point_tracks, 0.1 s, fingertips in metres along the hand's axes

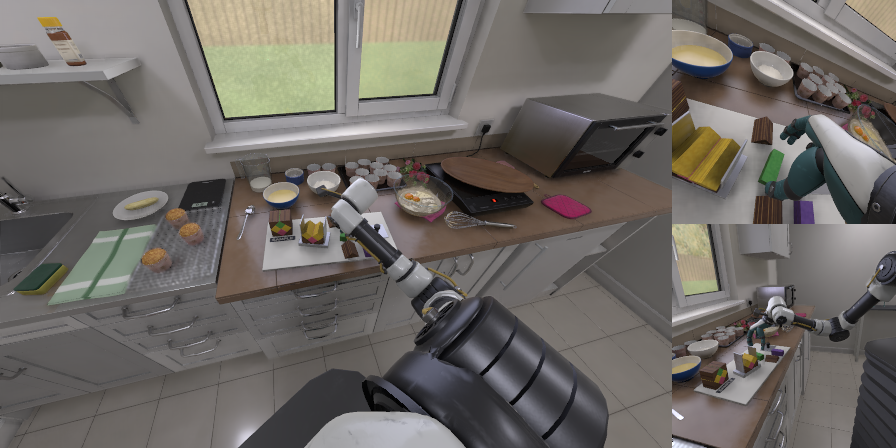R 27 -10 782, -18 70 70, 15 -68 72, 67, tips 15 5 125, 24 87 126, 6 88 125, -10 40 66, -22 39 60. Base. Head -40 43. Camera 1527, 0 -72 -69
0: (350.7, 193.1, 0.699)
1: (341.2, 228.9, 0.751)
2: (344.3, 212.1, 0.813)
3 thumb: (0.015, 0.005, 0.125)
4 index: (0.024, 0.087, 0.126)
5 middle: (0.006, 0.088, 0.125)
6 ring: (-0.010, 0.040, 0.066)
7 little: (-0.022, 0.039, 0.060)
base: (0.000, 0.000, 0.000)
head: (-0.698, 0.754)

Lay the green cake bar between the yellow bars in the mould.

0: (349.8, 195.3, 0.704)
1: (340.6, 230.7, 0.757)
2: (343.8, 213.9, 0.819)
4 index: (0.024, 0.088, 0.125)
6 ring: (-0.010, 0.041, 0.065)
7 little: (-0.021, 0.039, 0.060)
